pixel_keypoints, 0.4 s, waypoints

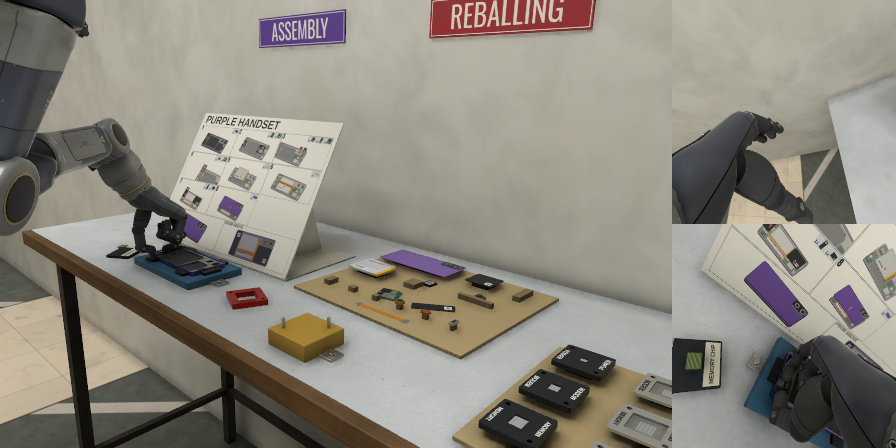R -332 58 1017, -6 99 16, 70 -7 71, 7, tips 18 31 108, 19 60 109, 6 45 62, -10 43 56, -22 42 51. L -609 -434 1194, -1 97 25, -40 22 -89, 96, tips 15 12 123, 21 -106 124, 4 -106 125, -13 -107 122, -28 -104 102. Base. Camera 335, 1 -97 -25

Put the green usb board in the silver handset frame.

R324451500320547505330544500t500505497i501493496m500500500r500500500l501499500 L221130500 B500500500
